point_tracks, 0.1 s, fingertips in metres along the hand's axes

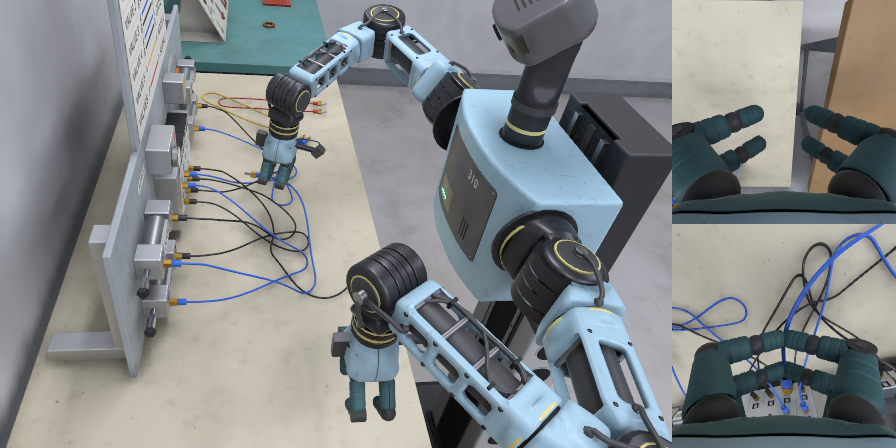R -133 -86 1199, -19 74 64, -18 62 -77, 0, tips 19 -5 108, 19 6 108, -19 5 108, -19 -5 108. L 33 228 745, -10 75 65, 12 66 -74, 35, tips 19 26 110, 19 -26 110, -19 -26 111, -19 26 110. Base. Camera 842, 11 -75 -65
0: (281.2, 137.3, 1.122)
1: (275.6, 181.0, 1.207)
2: (273.2, 186.2, 1.191)
3 thumb: (0.019, -0.005, 0.108)
4 index: (0.019, 0.006, 0.108)
5 middle: (-0.019, 0.005, 0.108)
6 ring: (-0.019, -0.005, 0.108)
10: (372.1, 336.0, 0.667)
11: (362.2, 409.1, 0.725)
12: (356.1, 373.2, 0.766)
13 thumb: (0.019, 0.026, 0.110)
14 index: (0.019, -0.026, 0.110)
15 middle: (-0.019, -0.026, 0.111)
16 ring: (-0.019, 0.026, 0.110)
base: (0.000, 0.000, 0.000)

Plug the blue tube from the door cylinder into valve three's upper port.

0: (272.3, 118.4, 1.174)
1: (265.4, 161.4, 1.258)
2: (265.0, 166.5, 1.242)
3 thumb: (0.019, 0.009, 0.095)
4 index: (0.019, -0.015, 0.087)
5 middle: (-0.019, -0.014, 0.088)
6 ring: (-0.019, 0.014, 0.088)
10: (372.0, 336.1, 0.667)
11: (362.2, 409.3, 0.725)
12: (356.1, 373.5, 0.765)
13 thumb: (0.019, 0.025, 0.110)
